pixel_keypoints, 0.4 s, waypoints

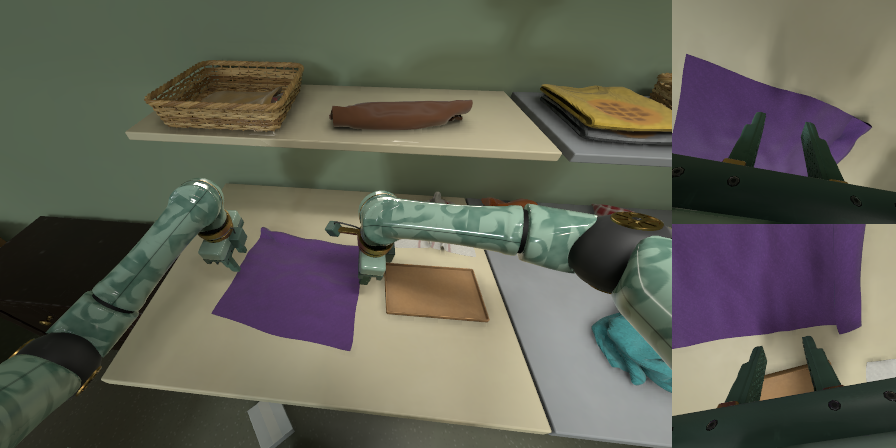R 66 109 616, -7 58 81, 7 -81 58, 41. L -237 82 637, 4 58 81, 10 -81 57, 41. Base. Head 6 46. Camera 1405, 0 -70 -72

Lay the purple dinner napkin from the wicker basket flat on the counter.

R531540470526608449526572463 L381518475403552467393585454 B500500500
